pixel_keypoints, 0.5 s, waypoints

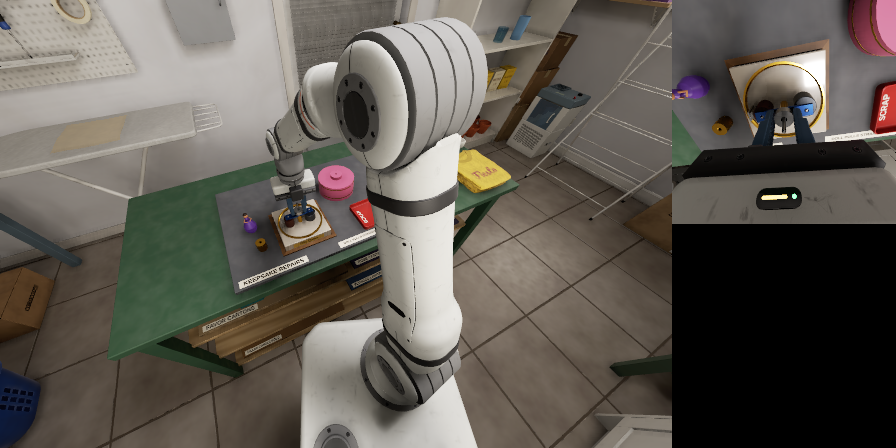R -115 -45 684, 0 63 78, 94 -27 22, 26. Camera 603, 0 -62 -78

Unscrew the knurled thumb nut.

R455430498451480496471472501
